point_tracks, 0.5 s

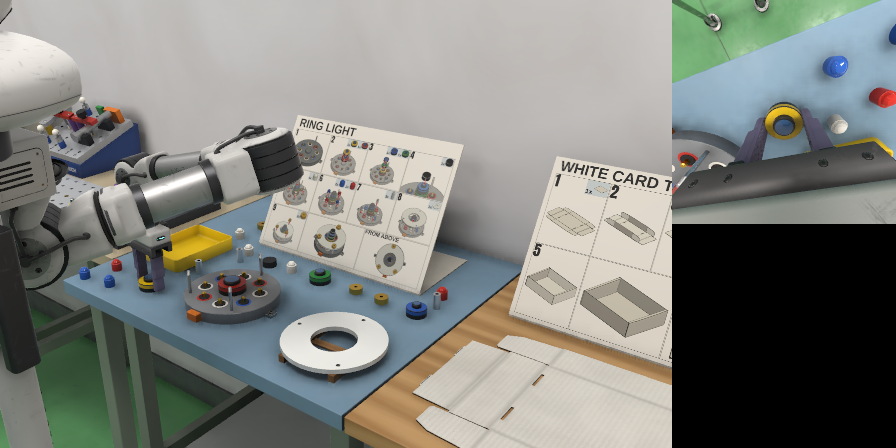R -367 111 1443, 1 92 38, -72 -26 65, 48. Base. Camera 668, -2 -92 -38
0: (142.7, 222.9, 1.397)
1: (159.2, 284.2, 1.421)
2: (140.4, 273.7, 1.465)
base: (0.000, 0.000, 0.000)

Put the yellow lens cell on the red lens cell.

0: (180.9, 201.2, 1.377)
1: (195.4, 263.0, 1.405)
2: (178.2, 254.4, 1.442)
